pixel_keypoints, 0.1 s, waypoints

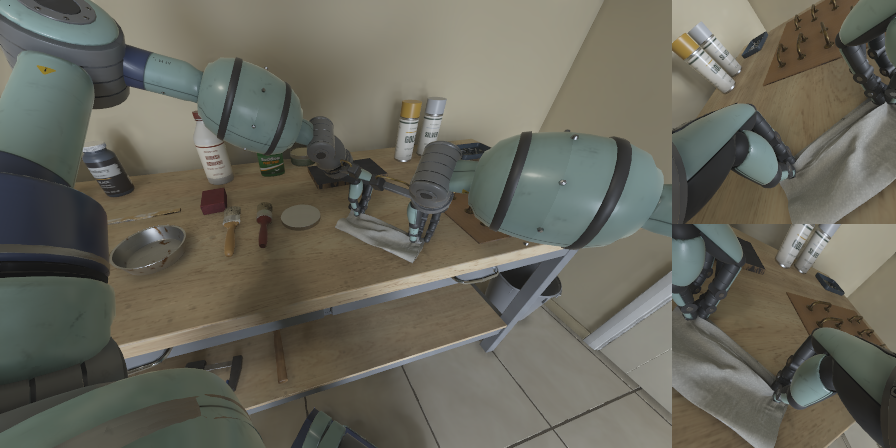R 173 23 523, 0 79 61, 47 -54 70, 0, tips 15 40 125, 22 49 125, 7 51 126, -12 47 122. L 58 -35 598, 1 80 59, -70 43 -57, 0, tips 16 -39 124, 21 -51 126, 7 -50 125, -12 -47 122. Camera 364, -1 -79 -61

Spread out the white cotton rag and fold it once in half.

R589444508576519507578511507t505539478i496479489m497487493r500501500 L526412512521481511525476510t505463479i497524487m498510494r500500500
